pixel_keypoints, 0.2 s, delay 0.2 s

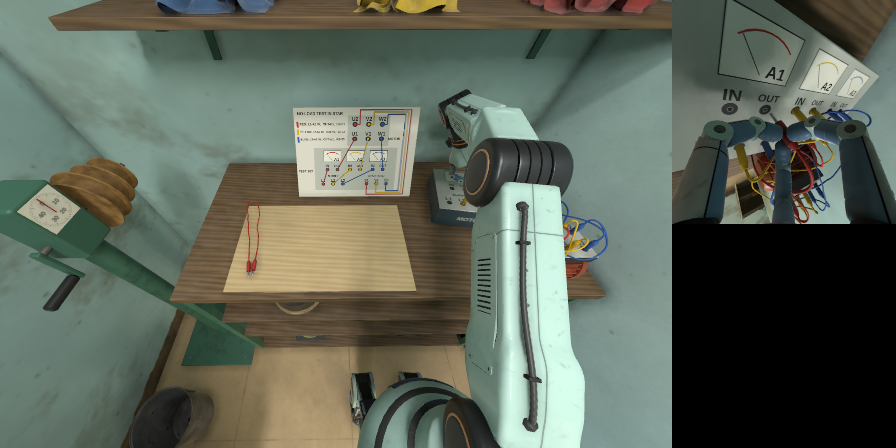R 448 -142 735, 52 64 57, 80 -13 -59, 8, tips 0 -11 132, 11 6 131, -12 6 133. Base. Camera 1521, 0 -60 -80

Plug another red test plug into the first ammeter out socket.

R626395509630439504636437512t500500500i490498493m511498493 B500500500
